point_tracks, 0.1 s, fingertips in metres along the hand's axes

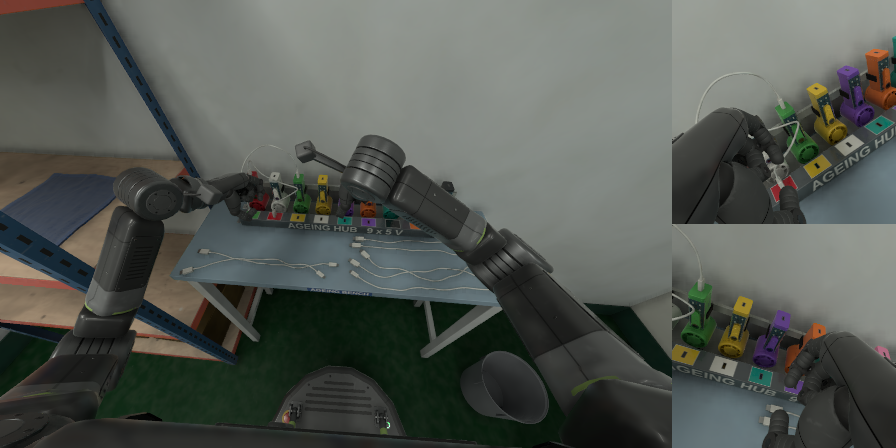R 17 -41 521, -24 58 78, 27 -73 63, 13, tips 18 28 106, 18 67 108, 7 44 74, -10 40 66, -21 39 59. L -191 -42 553, 35 49 80, -26 87 -42, 12, tips 18 -27 106, 18 -66 108, 7 -43 75, -10 -40 66, -21 -39 60. Base. Camera 579, 0 -65 -76
0: (359.1, 165.0, 0.428)
1: (340.4, 210.1, 0.511)
2: (344.0, 200.6, 0.531)
3 thumb: (0.018, 0.028, 0.106)
4 index: (0.018, 0.067, 0.108)
5 middle: (0.007, 0.044, 0.074)
6 ring: (-0.010, 0.040, 0.066)
7 little: (-0.021, 0.039, 0.059)
10: (221.3, 173.5, 0.458)
11: (255.2, 211.6, 0.547)
12: (260.5, 200.7, 0.560)
13 thumb: (0.018, -0.027, 0.106)
14 index: (0.018, -0.066, 0.108)
15 middle: (0.007, -0.043, 0.075)
16 ring: (-0.010, -0.040, 0.066)
17 little: (-0.021, -0.039, 0.060)
base: (0.000, 0.000, 0.000)

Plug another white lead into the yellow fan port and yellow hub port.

0: (357.0, 170.2, 0.433)
1: (339.1, 214.0, 0.516)
2: (342.8, 204.6, 0.536)
3 thumb: (0.018, 0.029, 0.106)
4 index: (0.018, 0.066, 0.108)
5 middle: (0.007, 0.044, 0.075)
10: (217.9, 176.4, 0.460)
11: (251.5, 214.0, 0.549)
12: (256.7, 203.3, 0.563)
13 thumb: (0.018, -0.028, 0.106)
14 index: (0.018, -0.065, 0.108)
15 middle: (0.006, -0.043, 0.075)
